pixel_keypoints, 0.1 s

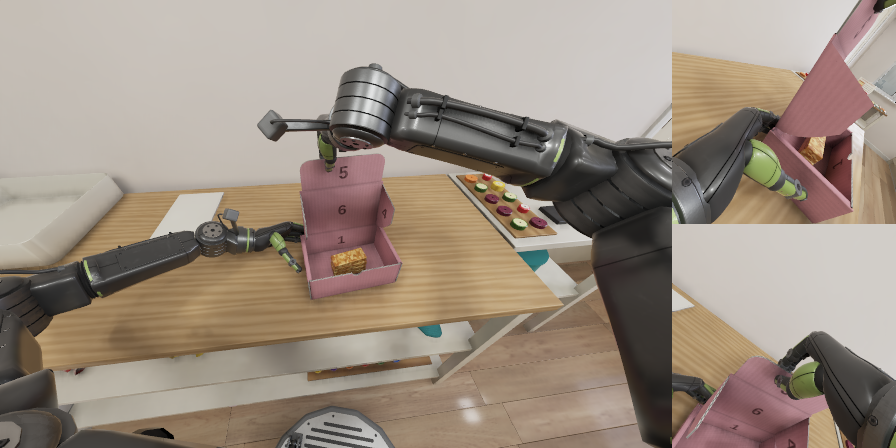R -17 -124 458, -7 45 89, -19 -88 43, 0, tips 14 39 124, 22 51 126, 7 53 124, -10 42 56, -22 42 51. L -69 68 571, 83 55 3, -39 63 -68, 96, tips 15 12 123, 21 -105 124, 4 -106 126, -13 -107 122, -28 -104 103. Base. Head 8 43. Camera 500, 0 -73 -68

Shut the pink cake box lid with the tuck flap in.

R493328515491411512489401512t504527487i498485493m498489494r500500500l500500500 L433500500462562505481517496t500500501i500506501m500500500r500500500l500499499 E500500
